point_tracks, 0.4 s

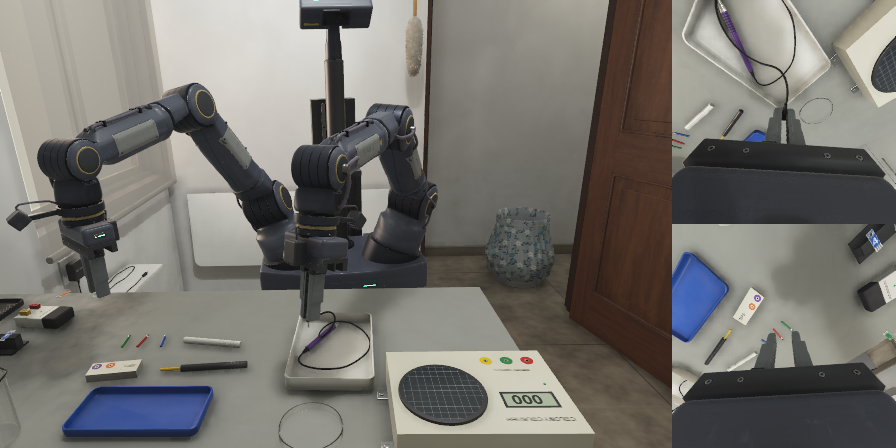R -414 110 758, 3 95 31, -76 -18 63, 22. L -40 136 678, -7 99 8, 60 11 -79, 7. Camera 454, -3 -95 -31
0: (83.3, 220.6, 0.721)
1: (102.8, 289.4, 0.745)
2: (92.8, 282.9, 0.771)
10: (314.5, 234.0, 0.668)
11: (314.2, 312.6, 0.668)
12: (304.8, 308.0, 0.689)

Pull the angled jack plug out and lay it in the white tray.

0: (83.5, 220.5, 0.721)
1: (102.9, 289.3, 0.745)
2: (92.9, 282.8, 0.771)
10: (335.9, 263.7, 0.670)
11: (336.7, 340.5, 0.677)
12: (328.4, 336.3, 0.692)
